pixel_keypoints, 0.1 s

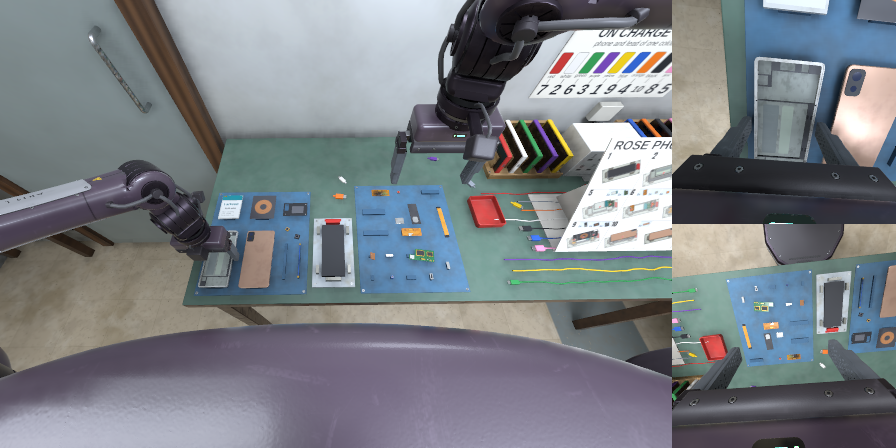R 160 -82 446, 0 50 87, -100 0 0, 110. L -307 83 687, 0 50 87, 100 -1 0, 81. Base. Head 0 60. Camera 662, 0 -49 -87

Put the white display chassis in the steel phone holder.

R621335500631426500555426500 L363517514402548512364549512 B500500500
